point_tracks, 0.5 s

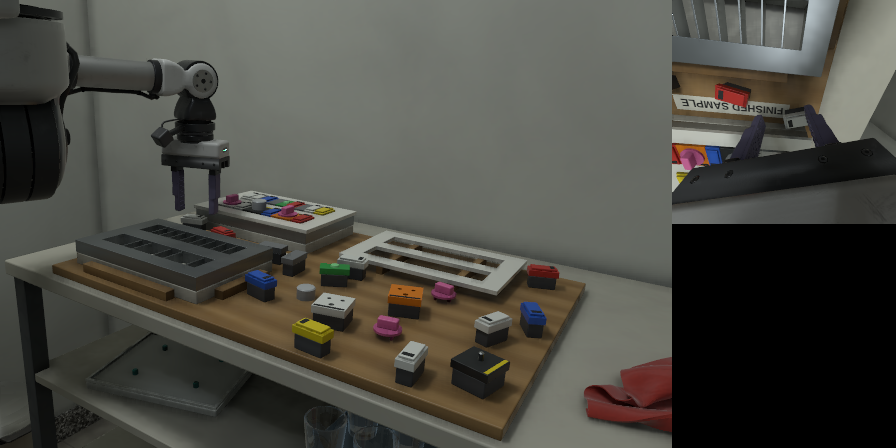R -255 -34 1045, -5 96 27, -97 -11 20, 56. Base. Camera 339, 5 -96 -27
0: (194.4, 138.8, 1.013)
1: (214.8, 206.5, 1.037)
2: (176.8, 202.4, 1.053)
base: (0.000, 0.000, 0.000)

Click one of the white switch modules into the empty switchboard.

0: (190.9, 136.8, 1.034)
1: (210.8, 203.2, 1.058)
2: (173.9, 199.1, 1.075)
